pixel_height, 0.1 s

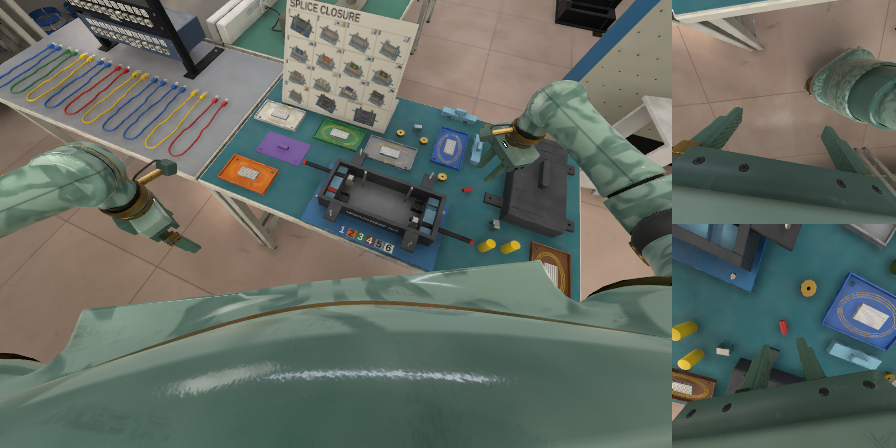R 417 510 386, -1 100 1, -22 -1 98, 35. L -354 469 191, 1 100 0, 72 0 -69, 110. Base. Camera 614, 0 92 40, 100 0 0

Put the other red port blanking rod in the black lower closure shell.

R479175079 L178229145
